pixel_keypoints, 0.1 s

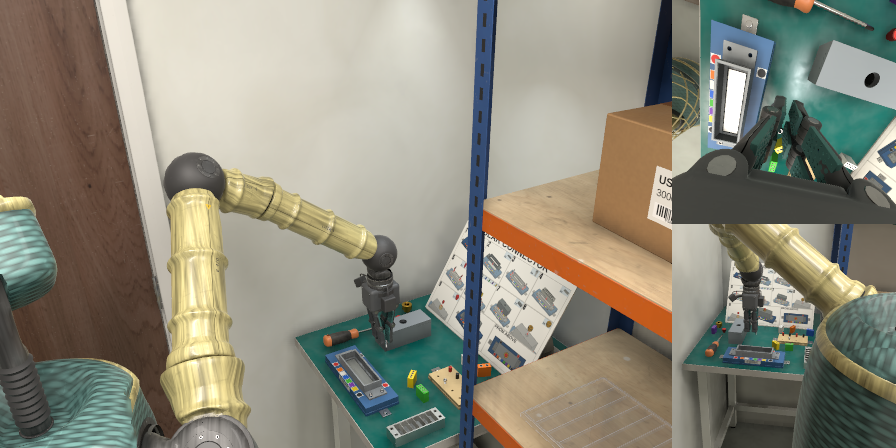R 117 277 1527, 7 90 43, 90 -24 36, 8. Camera 1009, -6 -90 -43

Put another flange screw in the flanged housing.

R525594511523655512531652510
